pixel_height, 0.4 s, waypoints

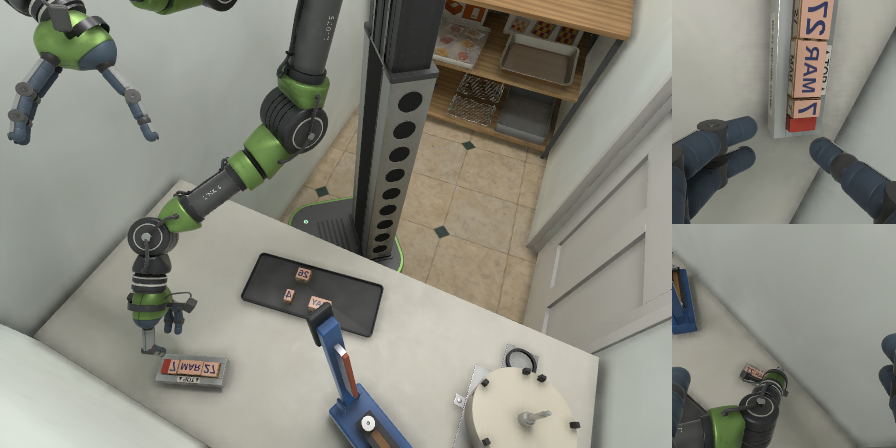R -330 353 382, 11 58 -80, -88 -31 -35, 126, tips 0 -75 146, 12 74 147, -12 74 147. L -352 794 234, -3 95 -31, -10 -31 -95, 36, tips 0 26 145, 12 -27 146, -12 -27 147. Base. Camera 896, 1 83 55, 100 -1 0

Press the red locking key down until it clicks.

R087131542 L179314142501501501502t500501500i500500500m500501500 B500500499
